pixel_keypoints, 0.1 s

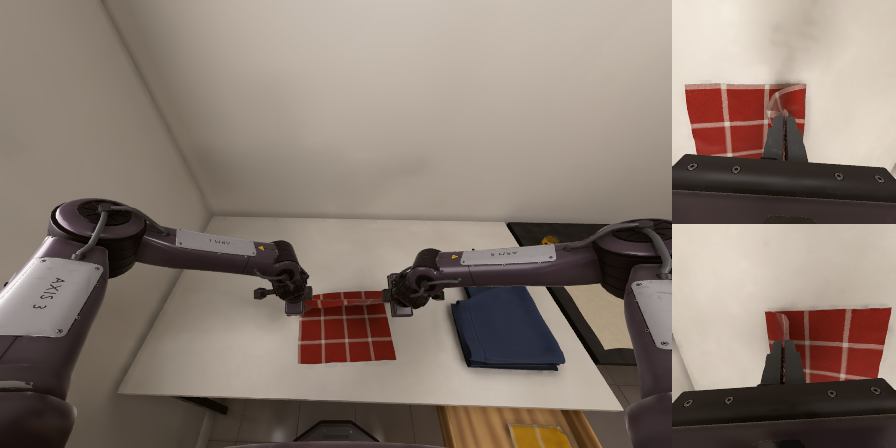R 171 229 742, -1 38 93, 3 92 -38, 2. L -112 239 749, -1 49 87, -4 -87 49, 2. Base. Head 0 46. Camera 1646, 0 -69 -72

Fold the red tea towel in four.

R565618498554612502555628499 L458610498463615502463631496 B500500500 E500501
